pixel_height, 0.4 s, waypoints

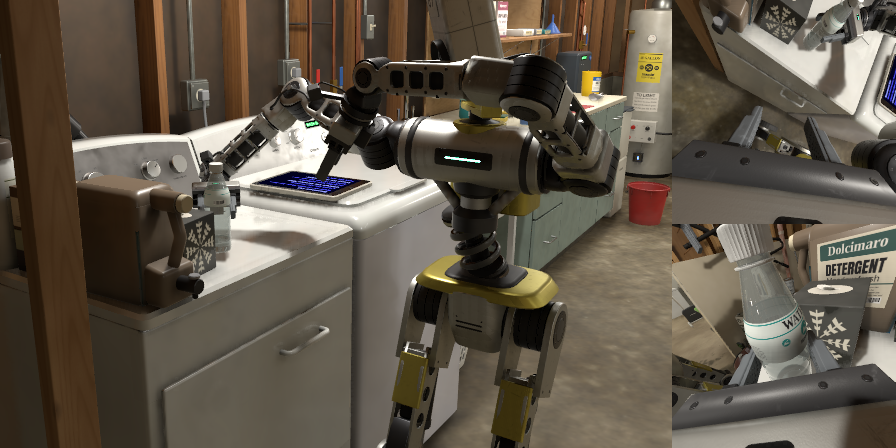R -264 445 1609, 17 21 -96, -98 0 -18, 57. L -13 289 1387, -39 84 37, 31 -26 91, 60. Camera 547, 0 28 96, 100 0 0

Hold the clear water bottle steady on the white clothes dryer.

R241218099500475500490 L309181219512510517500
